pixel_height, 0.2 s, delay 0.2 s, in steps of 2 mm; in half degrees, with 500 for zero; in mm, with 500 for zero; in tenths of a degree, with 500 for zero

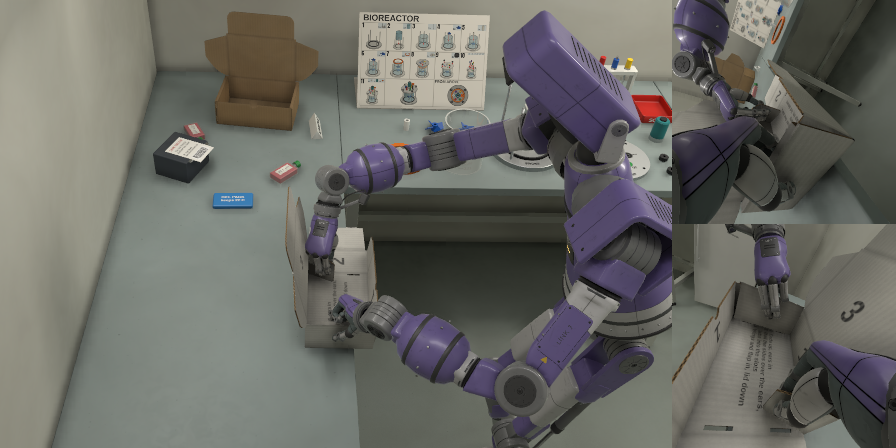R 36 1293 1265, 11 99 0, -37 4 -93, 0, tips 14 39 124, 19 51 125, 7 50 124, -10 44 55. L 57 1287 1062, -50 87 0, 5 2 -100, 14, tips 15 -35 123, 23 -64 124, 6 -63 124, -10 -43 57. Base. Camera 2137, 3 67 74, 100 -4 0

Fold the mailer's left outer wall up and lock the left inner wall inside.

R327272414501501495500t506531484i501485493m497486493r500500501 L335332423483490499505t500503501i500497501m500497501r500501503 B500500500
